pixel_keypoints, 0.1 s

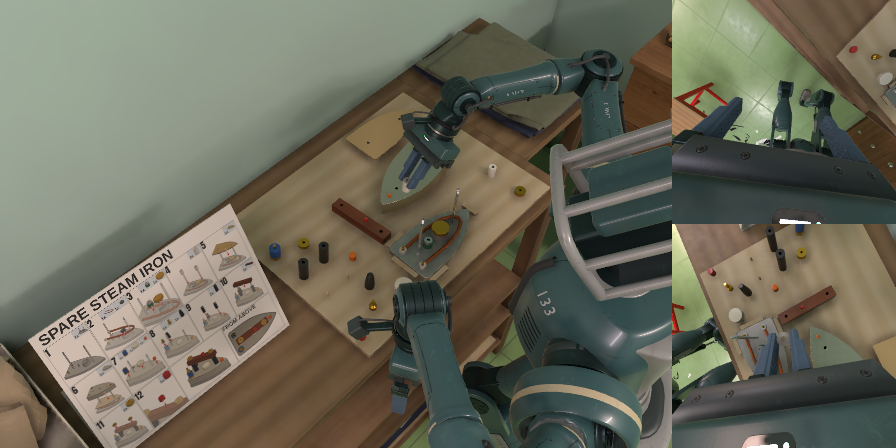R 151 -93 1568, -42 74 53, -54 -67 51, 17. L 115 237 1199, 0 61 79, 30 -76 58, 110. Base. Camera 1361, 0 -61 -79

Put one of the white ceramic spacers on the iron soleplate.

R611373479589453478579440476 L577665500
